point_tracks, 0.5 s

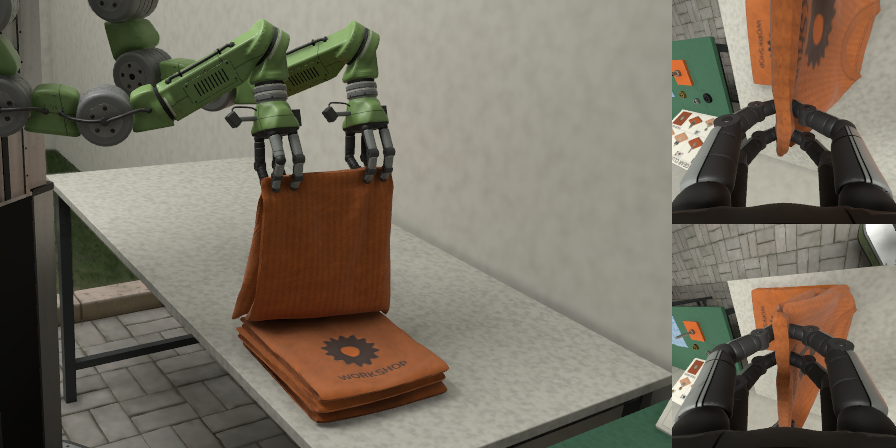R -98 -70 1449, 12 99 2, -51 4 86, 3, tips 18 -11 145, 18 9 144, -18 9 144, -18 -11 145. L 69 -92 1547, 12 99 1, -50 5 87, 4, tips 19 10 145, 18 -10 146, -18 -10 145, -18 9 145. Base. Camera 775, 8 -94 -34
0: (272.6, 117.7, 1.447)
1: (283.5, 183.4, 1.439)
2: (277.7, 184.6, 1.459)
3: (0.018, -0.011, 0.145)
4: (0.018, 0.009, 0.144)
5: (-0.018, 0.009, 0.144)
6: (-0.018, -0.011, 0.145)
10: (363.5, 113.1, 1.545)
11: (367.5, 175.8, 1.557)
12: (374.1, 174.6, 1.537)
13: (0.019, 0.010, 0.145)
14: (0.018, -0.010, 0.146)
15: (-0.018, -0.010, 0.145)
16: (-0.018, 0.009, 0.145)
base: (0.000, 0.000, 0.000)

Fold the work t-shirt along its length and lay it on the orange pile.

0: (272.4, 117.4, 1.447)
1: (282.9, 183.2, 1.441)
2: (277.9, 184.1, 1.458)
3: (0.018, 0.011, 0.133)
4: (0.018, -0.022, 0.125)
5: (-0.018, -0.020, 0.126)
6: (-0.018, 0.020, 0.126)
10: (363.3, 112.8, 1.546)
11: (367.9, 175.3, 1.556)
12: (373.4, 174.3, 1.539)
13: (0.018, -0.012, 0.133)
14: (0.018, 0.022, 0.125)
15: (-0.018, 0.022, 0.126)
16: (-0.018, -0.023, 0.125)
